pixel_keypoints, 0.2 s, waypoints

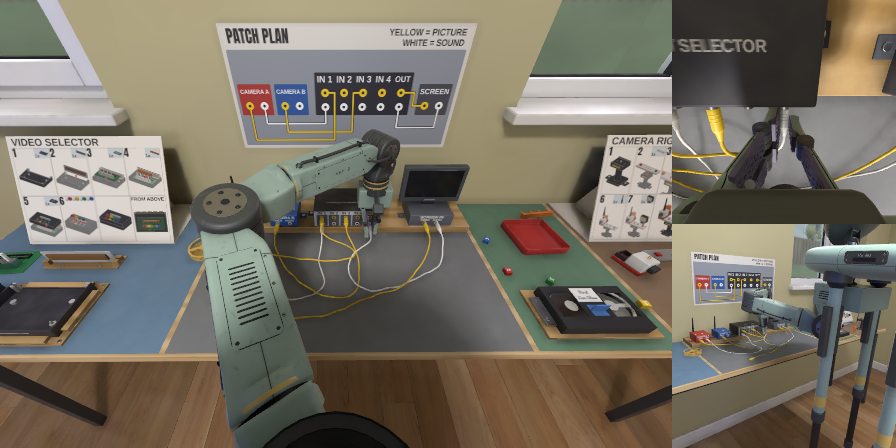R 99 13 754, 0 75 67, 100 -1 0, 11. Base. Head 0 41. Camera 551, 0 -76 -65

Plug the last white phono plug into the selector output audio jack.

R537450514529500514536500514 B500500500
